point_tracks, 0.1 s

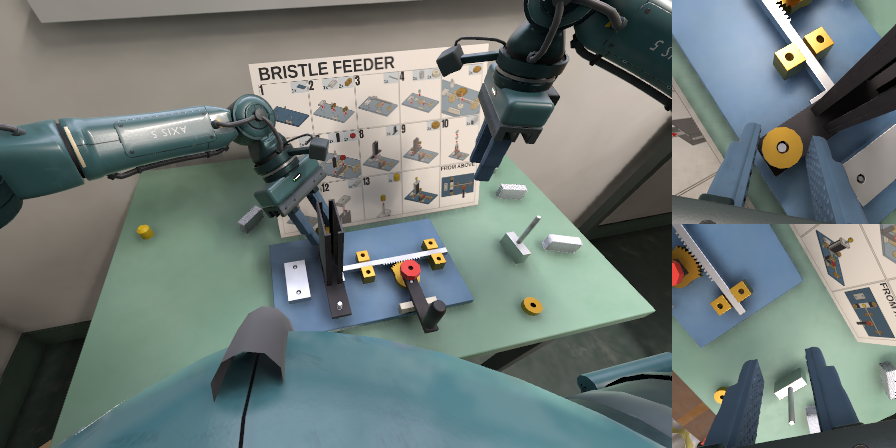R 216 -90 434, 0 65 76, 14 -76 64, 32. L -25 11 510, 48 76 43, -55 65 -54, 35. Base. Head -12 50. Camera 1256, 0 -64 -77
0: (519.3, 80.4, 0.343)
1: (483.7, 174.0, 0.417)
2: (477.5, 152.0, 0.451)
10: (282.1, 171.4, 0.459)
11: (311.4, 239.6, 0.495)
12: (329.4, 219.0, 0.525)
base: (0.000, 0.000, 0.000)
head: (-0.210, 0.871)

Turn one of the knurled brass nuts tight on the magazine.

0: (519.3, 80.4, 0.342)
1: (483.7, 174.0, 0.417)
2: (477.5, 152.0, 0.451)
10: (277.0, 176.9, 0.452)
11: (313.8, 241.2, 0.495)
12: (326.5, 218.4, 0.527)
